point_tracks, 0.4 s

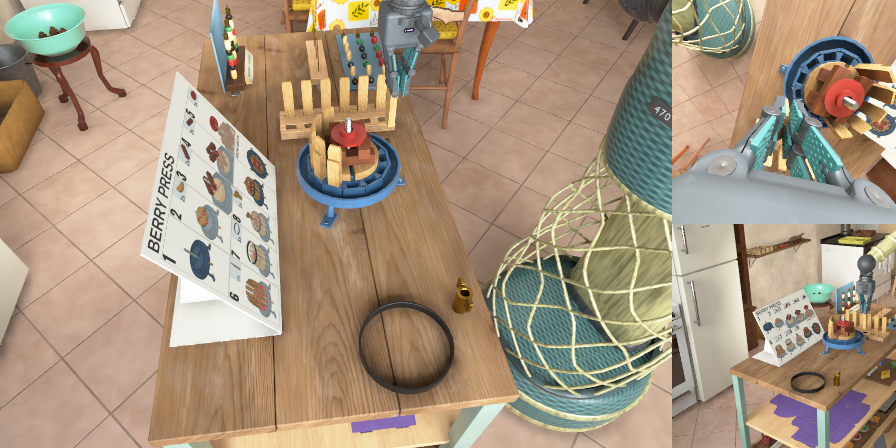R 118 -272 864, 1 63 78, -98 16 -12, 8. Base. Camera 726, -1 -64 -77
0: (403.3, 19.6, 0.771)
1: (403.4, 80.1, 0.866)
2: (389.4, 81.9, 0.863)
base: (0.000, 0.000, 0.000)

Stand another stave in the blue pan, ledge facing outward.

0: (402.4, 16.8, 0.698)
1: (397.9, 81.9, 0.796)
2: (392.4, 87.4, 0.785)
